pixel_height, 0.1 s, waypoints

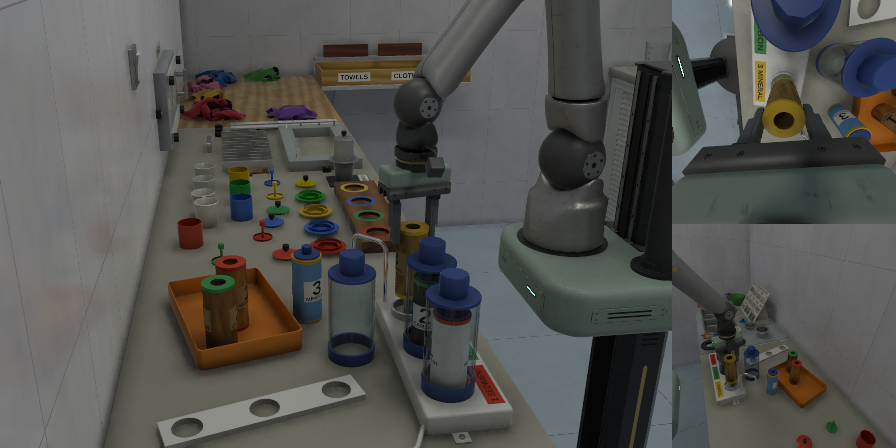R 129 475 1145, 0 100 0, -94 0 -33, 53. Base. Camera 660, 0 37 93, 100 0 0

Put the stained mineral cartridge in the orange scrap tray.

R406216216500510500491 B500500500
